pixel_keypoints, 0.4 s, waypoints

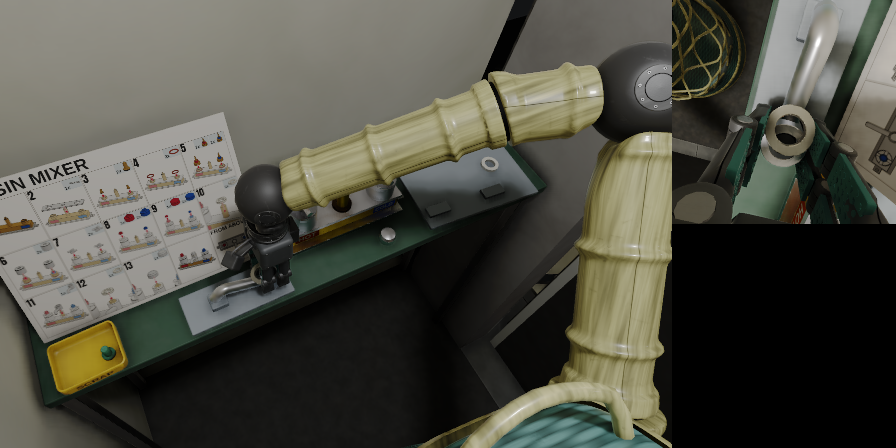R -120 85 871, -9 54 83, -47 -76 45, 36. Base. Camera 832, 8 -54 -84

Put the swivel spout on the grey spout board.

R432519503439585506428554501 B500500500
